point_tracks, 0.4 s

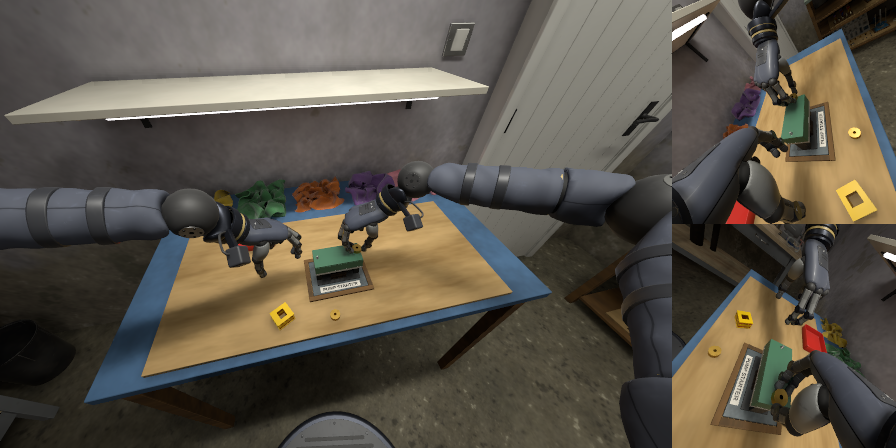R 55 59 576, 0 73 69, -100 -4 4, 16, tips 16 31 124, 24 62 125, 5 62 125, -10 43 56, -22 42 51. L -128 86 511, 0 73 68, -74 46 -49, 71, tips 15 -4 125, 24 -89 126, 6 -89 125, -10 -40 66, -21 -39 60. Base. Head -2 43. Camera 558, 0 -73 -69
0: (360.2, 210.0, 0.494)
1: (363.6, 246.2, 0.575)
2: (349.4, 245.6, 0.577)
3: (0.016, 0.031, 0.124)
4: (0.024, 0.062, 0.125)
5: (0.005, 0.062, 0.125)
6: (-0.010, 0.043, 0.056)
7: (-0.022, 0.042, 0.051)
10: (268.0, 222.1, 0.429)
11: (260.9, 272.0, 0.489)
12: (295.2, 250.4, 0.534)
13: (0.015, -0.004, 0.125)
14: (0.024, -0.089, 0.126)
15: (0.006, -0.089, 0.125)
16: (-0.010, -0.040, 0.066)
17: (-0.021, -0.039, 0.060)
base: (0.000, 0.000, 0.000)
head: (-0.033, 0.755)

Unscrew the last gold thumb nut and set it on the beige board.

0: (359.7, 210.0, 0.493)
1: (358.9, 243.5, 0.581)
2: (353.4, 248.2, 0.569)
3: (0.016, 0.051, 0.117)
4: (0.023, 0.054, 0.122)
5: (0.005, 0.054, 0.121)
7: (-0.021, 0.041, 0.052)
10: (267.8, 222.1, 0.430)
11: (260.8, 272.0, 0.489)
12: (295.0, 250.4, 0.534)
15: (0.006, -0.090, 0.125)
17: (-0.022, -0.040, 0.059)
